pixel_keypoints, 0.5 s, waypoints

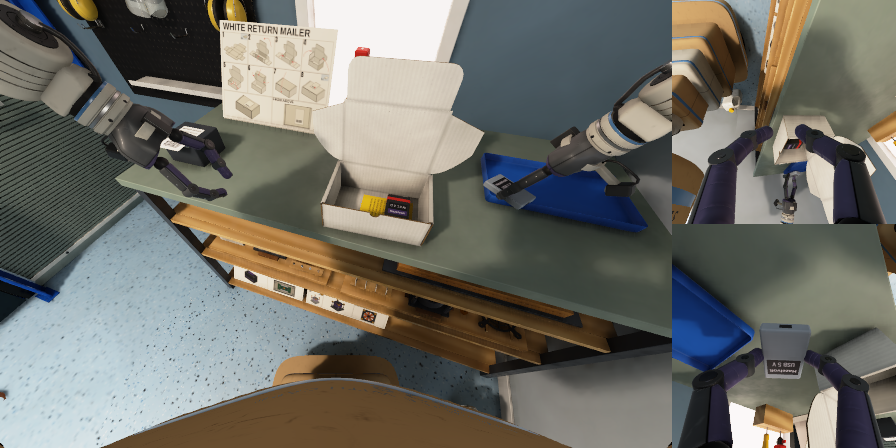R 369 -73 466, -16 34 93, -87 39 -30, 44, tips 0 -31 146, 0 30 146. L -206 -77 403, 51 41 75, -1 -87 49, 25, tips 0 21 146, 0 -20 146. Base. Head 0 52. Camera 434, 0 -62 -79

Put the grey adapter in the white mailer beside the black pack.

R685383461631437464621456455t500518495i500475492 L309364499388419502381452496t500500500i500500500 B500500500
